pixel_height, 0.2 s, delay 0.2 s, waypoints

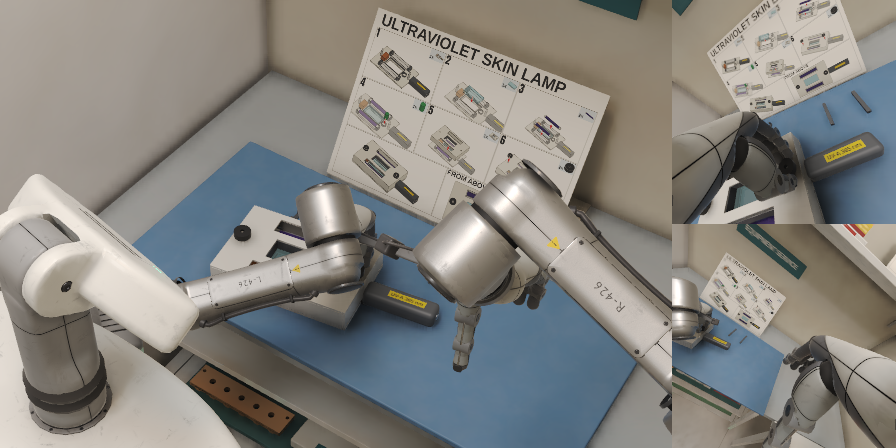R 186 948 820, 0 100 0, 60 0 80, 104, tips 9 -10 133, 25 112 135, 7 113 135, -11 113 131. L 57 1239 1179, 1 100 -1, -26 -1 -97, 23, tips 15 -32 134, 26 -71 136, 7 -71 136, -11 -43 71. Base. Camera 1315, 1 70 72, 100 -2 0

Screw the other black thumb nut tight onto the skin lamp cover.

R482321368500500500500 L355266076501582501482t501484495i499509497m500510496r500500496 B500500500
